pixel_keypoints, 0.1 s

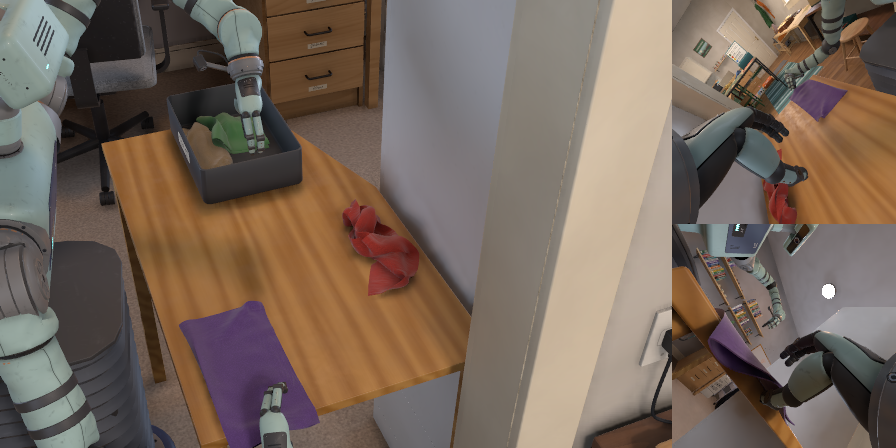R -85 290 1316, 13 -20 97, -16 -97 -18, 50, tips 13 9 105, 17 74 105, 4 70 105. L -156 -152 1547, 3 83 56, -30 -53 80, 49, tips 12 -9 105, 18 -70 105, 4 -70 105. Base. Camera 1877, 0 -78 -63

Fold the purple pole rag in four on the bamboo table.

R430824499449802498442748500t500504500i500492500m500496500 L409284500410361501419388499t500500500i500500500m500500500 B500500500
